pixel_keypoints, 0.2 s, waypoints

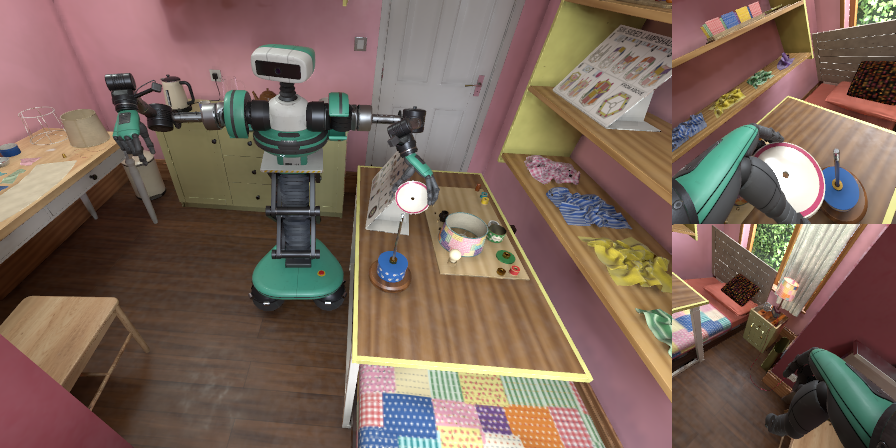R -591 -215 1003, 13 75 65, 13 63 -76, 39, tips 15 10 125, 15 83 126, 6 44 74, -10 40 66, -21 39 59. L 258 -92 1058, -16 89 42, -87 -33 37, 96, tips 15 20 119, 21 -104 125, 4 -110 125, -13 -101 122, -28 -100 105. Base. Camera 1705, 3 -77 -64

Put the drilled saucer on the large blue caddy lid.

R291342499316390503309405496t500500500i500501500m500500500r500500500l501500500 L587403512560449499593464498t500498500i500501501m500504501r501499500l500499499 B500500500
